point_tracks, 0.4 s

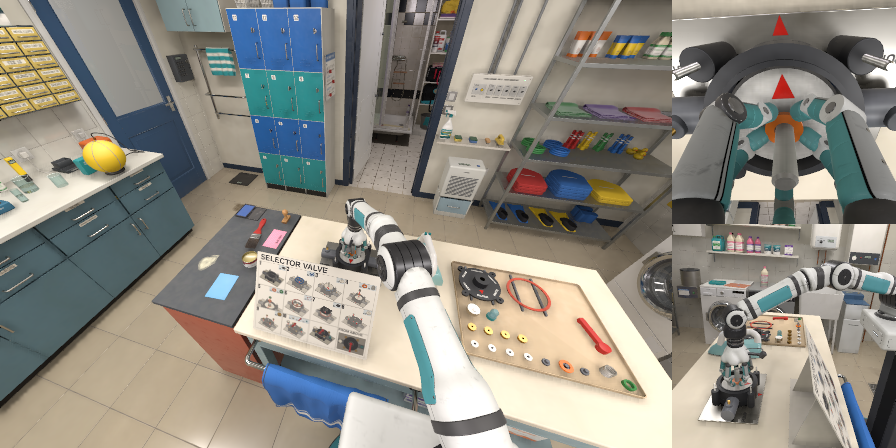R 76 127 1045, 0 75 66, -33 -63 71, 31, tips 0 -23 146, 23 -8 146, 13 19 146, -14 20 146, -22 -7 146. Base. Head 15 41. Camera 860, 0 -75 -66
0: (353.3, 232.0, 0.965)
1: (354.0, 255.4, 1.027)
2: (349.7, 247.3, 1.063)
3: (0.000, -0.023, 0.146)
4: (0.023, -0.008, 0.146)
5: (0.013, 0.019, 0.146)
6: (-0.014, 0.020, 0.146)
7: (-0.022, -0.007, 0.146)
base: (0.000, 0.000, 0.000)
head: (0.263, 0.722)

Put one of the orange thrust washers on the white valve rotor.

0: (353.1, 232.2, 0.965)
1: (354.0, 255.9, 1.026)
2: (349.3, 247.2, 1.065)
3: (0.000, -0.025, 0.146)
4: (0.025, -0.008, 0.146)
5: (0.015, 0.021, 0.147)
6: (-0.015, 0.022, 0.147)
7: (-0.024, -0.007, 0.147)
